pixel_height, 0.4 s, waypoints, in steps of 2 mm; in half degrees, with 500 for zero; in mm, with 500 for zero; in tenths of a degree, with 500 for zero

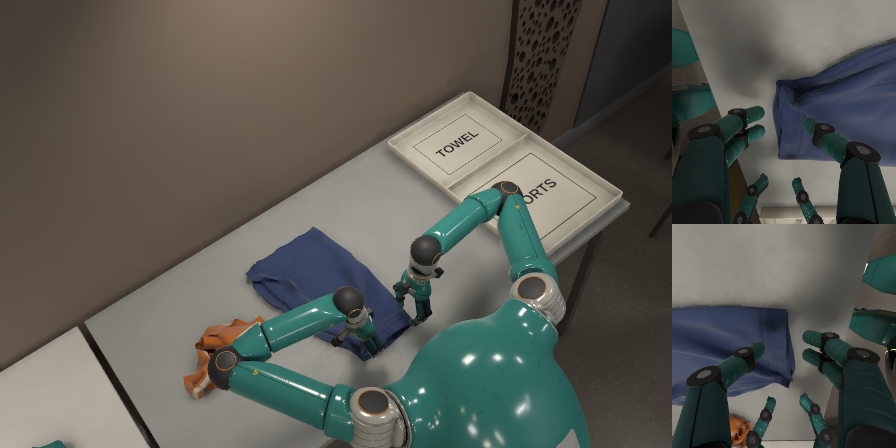R 84 1484 915, -17 98 -10, 58 2 -81, 41, tips 0 -30 145, 12 28 147, -12 28 147. L -26 1489 836, 15 98 13, -58 -2 81, 42, tips 0 30 146, 12 -29 147, -12 -29 147. Base. Camera 2367, -6 77 63, 100 7 0

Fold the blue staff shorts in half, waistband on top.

R404321414508501504501t500500500i500500500m500500500 L370348413506501506500t500500500i500500500m500500500 B500500500
